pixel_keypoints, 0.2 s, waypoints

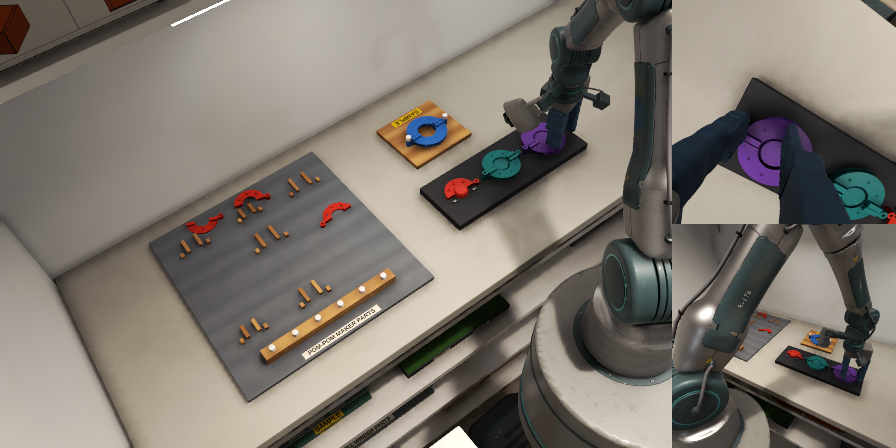R 469 -180 1385, 12 60 79, -65 65 -39, 40. Base. Camera 1074, -11 -61 -78

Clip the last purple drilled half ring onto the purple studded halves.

R725308497724359497709384497 B500500500
